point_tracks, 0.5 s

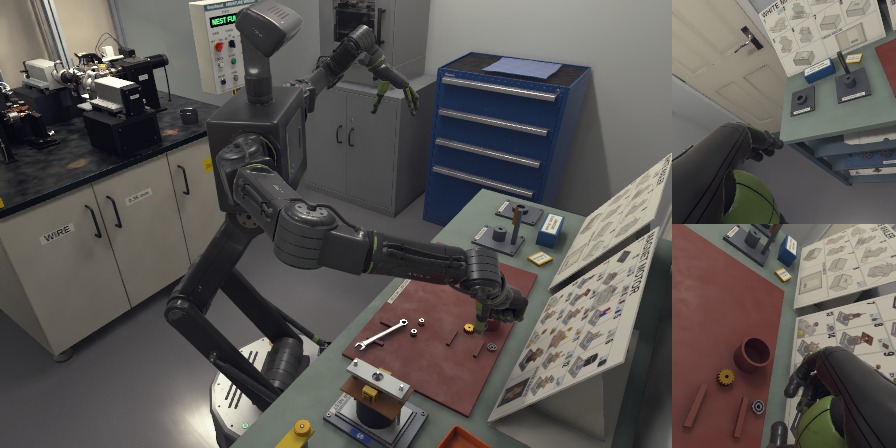R 310 204 950, 2 86 51, 75 -36 56, 14, tips 17 25 107, 17 67 108, 7 43 74, -10 41 66, -21 39 59. L 173 -338 1413, 1 85 53, -99 -7 13, 96, tips 15 12 123, 21 -106 124, 4 -106 125, -13 -107 122, -28 -104 102. Base. Camera 775, -1 -85 -53
0: (498.2, 276.5, 0.889)
1: (484.2, 328.4, 0.941)
2: (493.9, 320.2, 0.960)
3: (0.017, 0.025, 0.107)
4: (0.017, 0.067, 0.108)
5: (0.007, 0.043, 0.074)
6: (-0.010, 0.041, 0.066)
7: (-0.021, 0.039, 0.059)
10: (395.1, 69.1, 1.349)
11: (373.4, 109.2, 1.421)
12: (412.4, 110.8, 1.405)
13: (0.015, 0.012, 0.123)
14: (0.021, -0.106, 0.124)
15: (0.004, -0.106, 0.125)
16: (-0.013, -0.107, 0.122)
17: (-0.028, -0.104, 0.102)
base: (0.000, 0.000, 0.000)

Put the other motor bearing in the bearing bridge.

0: (505.9, 289.4, 0.920)
1: (491.0, 337.5, 0.975)
2: (499.5, 330.6, 0.992)
3: (0.017, 0.028, 0.107)
4: (0.017, 0.066, 0.108)
7: (-0.021, 0.039, 0.060)
10: (394.9, 69.0, 1.349)
11: (373.2, 109.2, 1.421)
12: (412.2, 110.7, 1.405)
